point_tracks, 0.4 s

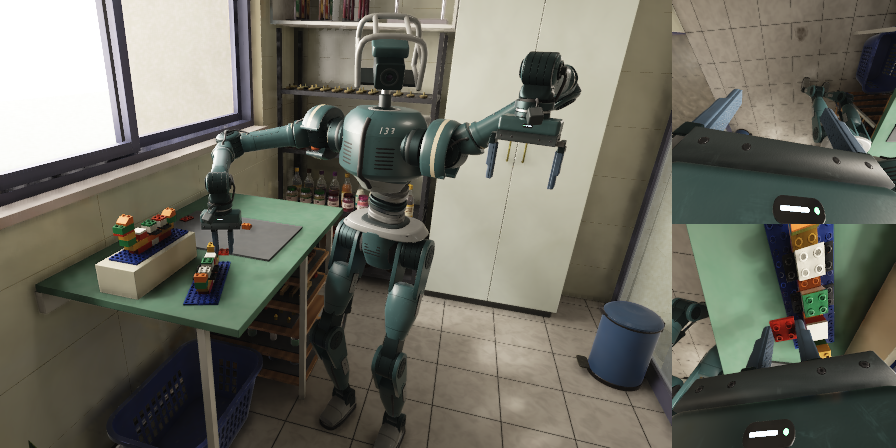R -339 76 1317, -2 92 38, -100 1 -7, 30. L 376 -96 892, -4 93 37, -83 -24 51, 110. Base. Camera 679, 4 -93 -37
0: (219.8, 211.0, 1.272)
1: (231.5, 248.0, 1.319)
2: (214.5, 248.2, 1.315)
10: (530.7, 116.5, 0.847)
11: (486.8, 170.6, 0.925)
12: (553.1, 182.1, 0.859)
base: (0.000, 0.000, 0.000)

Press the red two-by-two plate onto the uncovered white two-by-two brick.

0: (198.7, 217.5, 1.207)
1: (209.5, 256.3, 1.253)
2: (195.3, 256.4, 1.250)
